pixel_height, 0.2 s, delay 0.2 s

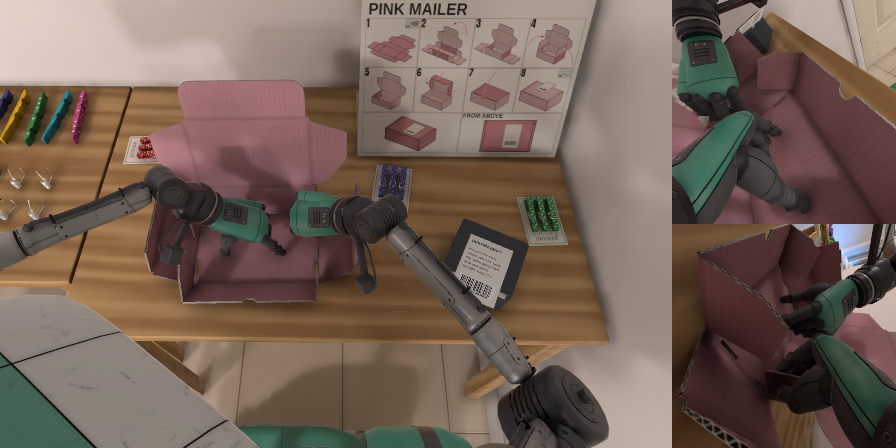R -47 741 422, -3 83 55, -100 -2 -2, 0, tips 12 39 123, 23 52 126, 3 51 125, -10 42 57, -22 42 51. L -154 767 371, 0 100 2, -100 0 2, 64, tips 16 8 124, 14 -98 126, 6 -45 63, -10 -42 56, -22 -41 51. Base. Camera 781, 0 87 49, 100 0 0

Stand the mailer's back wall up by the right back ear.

R312229016494499499500t508524490i497486493m502489494r499501499l501499501 L253255000499500502485t500481503i501513503m500500500r500500500l500500500
